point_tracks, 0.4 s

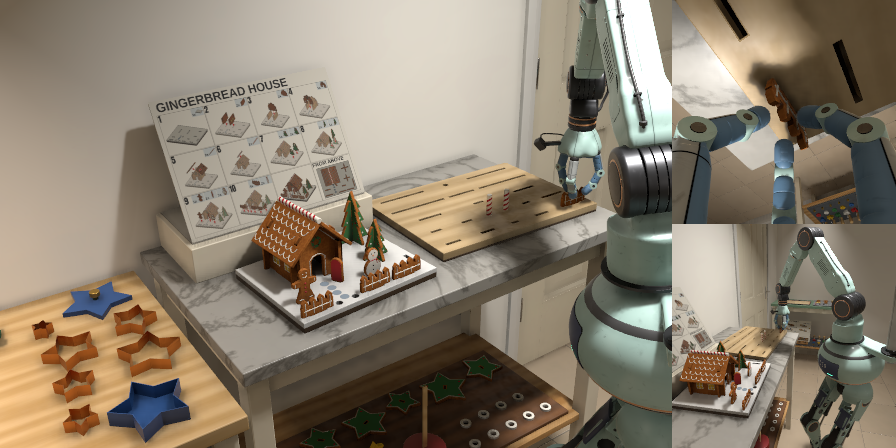R 553 -80 1723, 5 90 43, 51 -40 76, 27, tips 0 -22 146, 19 11 146, -19 11 146. Camera 1628, -5 -90 -44
0: (579.3, 138.9, 1.671)
1: (571.8, 192.0, 1.705)
2: (577.2, 184.6, 1.741)
3: (0.000, -0.022, 0.146)
4: (0.019, 0.011, 0.146)
5: (-0.019, 0.011, 0.146)

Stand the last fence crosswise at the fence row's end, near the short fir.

0: (578.4, 145.7, 1.678)
1: (571.5, 197.7, 1.716)
2: (575.9, 191.6, 1.745)
3: (0.000, -0.018, 0.146)
4: (0.015, 0.009, 0.146)
5: (-0.015, 0.009, 0.146)
